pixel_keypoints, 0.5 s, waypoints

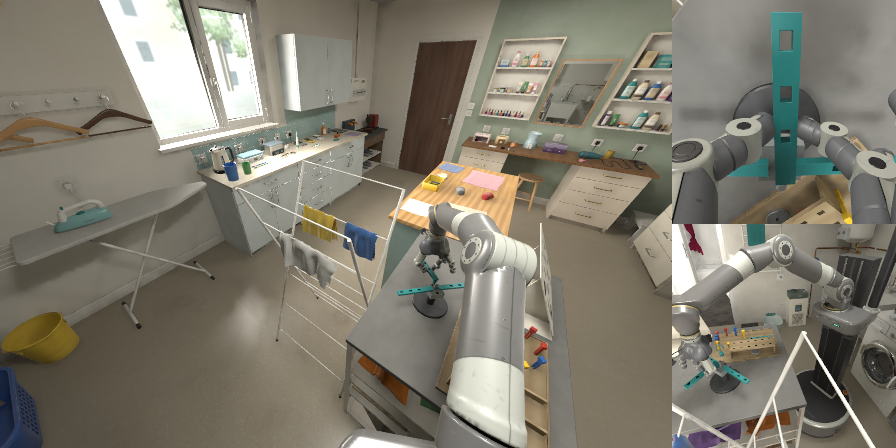R 407 193 984, 7 81 59, 99 -14 7, 13, tips 0 -18 175, 30 95 177, 0 18 177, -30 95 176. Base. Camera 1739, 0 -81 -58

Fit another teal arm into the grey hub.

R596536504588567507592566505t500529485i500500499m500455473r500500500 B500500500
